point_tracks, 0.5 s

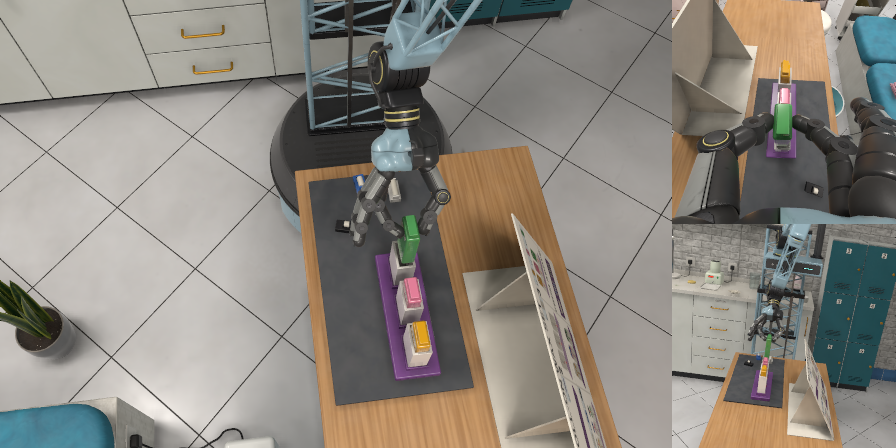R 131 2 1108, 10 96 28, -99 12 -5, 20, tips 0 -24 175, 30 95 176, 0 19 178, -30 95 176. Camera 1229, -1 -45 -89
0: (404.0, 157.4, 1.075)
1: (419.7, 222.6, 1.109)
2: (397.5, 225.3, 1.107)
3: (0.000, -0.024, 0.175)
4: (0.030, 0.095, 0.176)
5: (0.000, 0.019, 0.178)
6: (-0.030, 0.095, 0.176)

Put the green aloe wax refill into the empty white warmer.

0: (401.7, 160.1, 1.083)
1: (413.6, 225.2, 1.117)
2: (399.8, 226.9, 1.116)
3: (0.000, -0.016, 0.172)
5: (0.000, 0.006, 0.172)
